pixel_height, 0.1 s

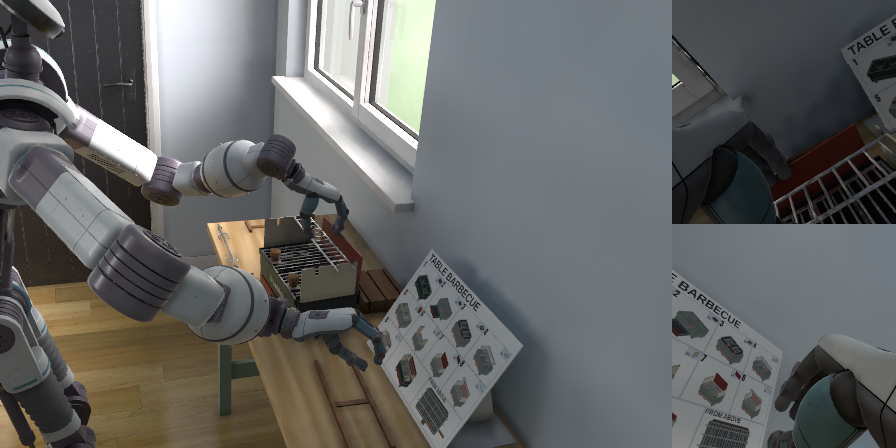R 131 878 1204, 69 71 -14, 70 -70 -14, 23, tips 21 36 153, 30 80 154, 6 80 154. L 25 810 1664, 8 100 3, -92 8 -39, 53, tips 21 -20 153, 30 -92 155, 6 -95 155. Base. Camera 1053, 3 43 90, 100 -7 0

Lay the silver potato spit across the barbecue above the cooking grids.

R351348167500497505502t500499500i500501500m500501500 L316214276502497499501t500500500i500498500m500499501 B500500500
